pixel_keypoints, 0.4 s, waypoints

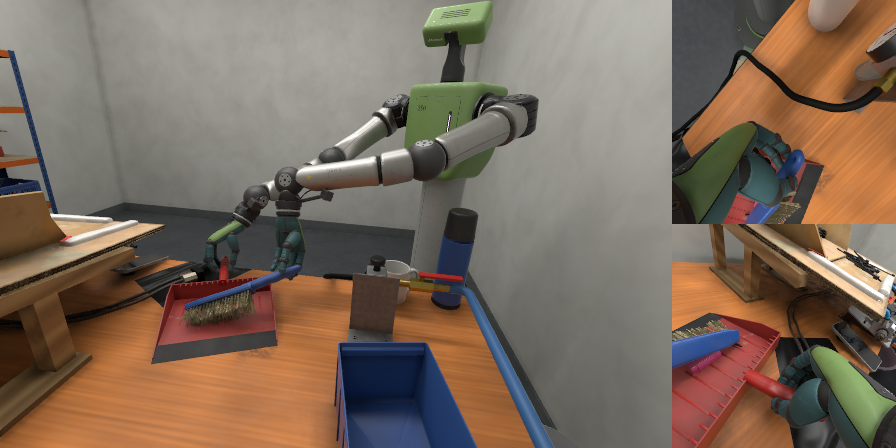R -311 125 853, 8 100 0, -93 8 -35, 16, tips 15 32 124, 19 63 125, 4 62 125, -12 61 122, -28 59 109. L -120 114 732, -21 80 -56, -22 -59 -78, 16, tips 15 -29 124, 25 -60 125, 4 -60 125, -12 -56 122, -28 -57 109. Camera 477, 5 -94 -34

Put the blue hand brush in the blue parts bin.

R384501500392564497384566503t498533486i501483493m500494498r500496498l500499500 L467513529451557511454567489t504469488i495523489m500508496r501503498l500500500
